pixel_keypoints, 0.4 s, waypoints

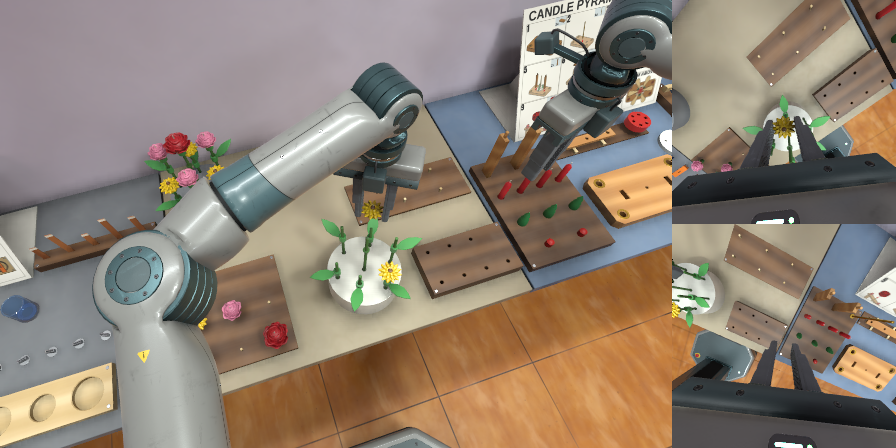R 343 -97 668, 2 48 88, 82 -51 26, 26. L 66 -24 710, 2 49 87, 97 19 -13, 38. Base. Camera 793, -2 -48 -88

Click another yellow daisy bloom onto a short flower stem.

R736338498690423499709404498 L541428528550489525524481523 B500500500
